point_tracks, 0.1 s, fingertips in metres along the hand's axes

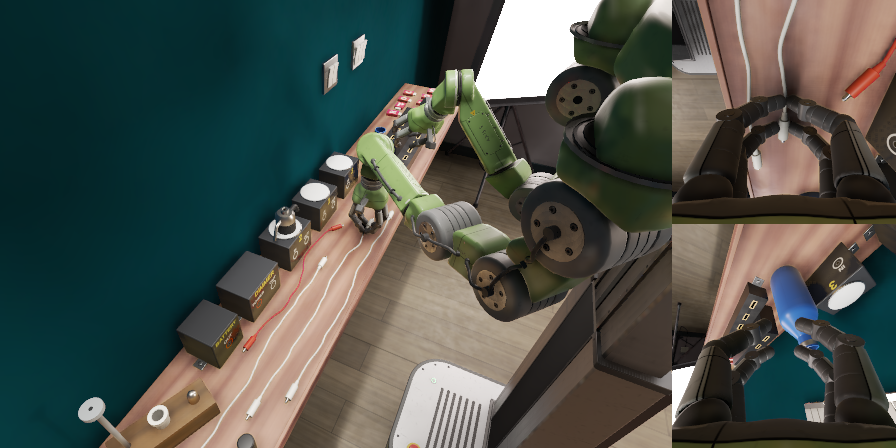R 198 -243 1103, -31 25 92, -95 -3 -32, 25, tips 18 -21 147, 18 20 146, -18 20 146, -18 -20 146. L 90 6 1106, -2 74 68, -90 -31 31, 0, tips 18 9 144, 18 -6 143, -18 -12 145, -18 12 146. Base. Camera 766, 2 -74 -68
0: (426.6, 116.8, 0.993)
1: (411.3, 138.6, 1.110)
2: (397.2, 137.1, 1.096)
3 thumb: (0.018, -0.021, 0.147)
4 index: (0.018, 0.020, 0.146)
5 middle: (-0.018, 0.020, 0.146)
6 ring: (-0.018, -0.020, 0.146)
10: (370.0, 191.9, 1.025)
11: (363.3, 224.1, 1.109)
12: (369.7, 226.3, 1.103)
13 thumb: (0.018, 0.009, 0.144)
14 index: (0.018, -0.006, 0.143)
15 middle: (-0.018, -0.012, 0.145)
16 ring: (-0.018, 0.012, 0.146)
base: (0.000, 0.000, 0.000)

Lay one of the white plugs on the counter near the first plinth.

0: (426.4, 116.9, 0.993)
1: (411.2, 138.6, 1.111)
2: (397.0, 137.1, 1.096)
4 index: (0.018, 0.021, 0.147)
6 ring: (-0.018, -0.021, 0.146)
10: (370.0, 192.1, 1.025)
11: (358.9, 222.7, 1.113)
12: (374.2, 227.9, 1.099)
13 thumb: (0.018, 0.023, 0.146)
14 index: (0.018, -0.023, 0.146)
15 middle: (-0.018, -0.022, 0.146)
16 ring: (-0.018, 0.022, 0.147)
